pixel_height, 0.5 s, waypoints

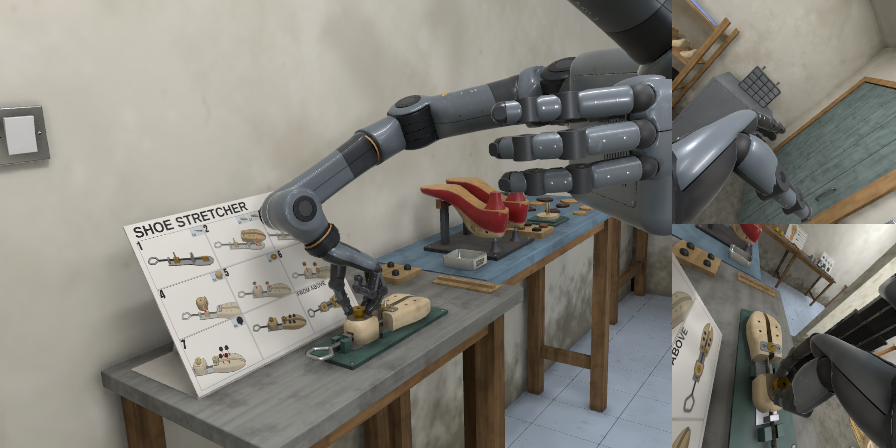R 13 391 1070, 0 100 1, 95 0 30, 17, tips 17 31 123, 25 63 124, 6 65 125, -14 43 56. L 143 36 474, -89 5 45, 45 -1 89, 96, tips 17 13 122, 29 -106 123, 6 -107 125, -18 -107 121. Base. Camera 465, -1 22 98, 100 6 0

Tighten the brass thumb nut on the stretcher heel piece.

R356306074500509500506t500497500i500504500m500502500r500500500 L529121430m500500500 B500500500
